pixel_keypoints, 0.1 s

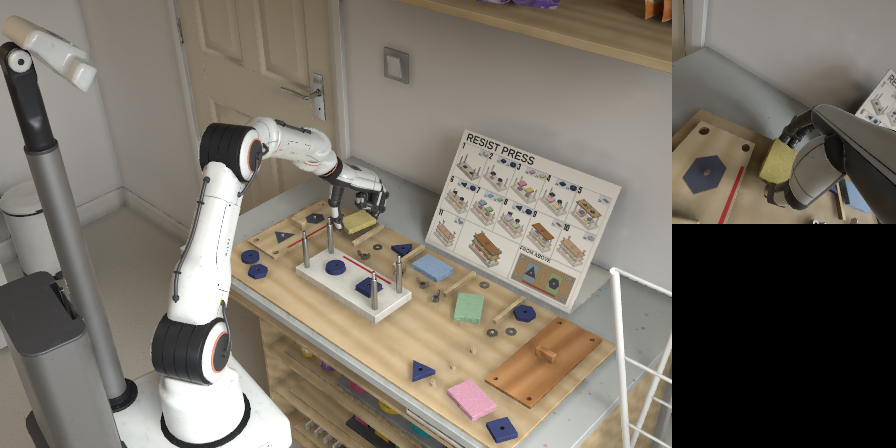R 52 -17 2055, 5 83 56, 84 -34 42, 78, tips 21 17 177, 34 117 178, 9 117 178, -14 59 81, -31 59 73. Base. Camera 1185, -5 -83 -56

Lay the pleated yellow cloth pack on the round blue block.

R515414483503482485531466482t501520498i499490499m500490498r500502499l501500500 B500500500
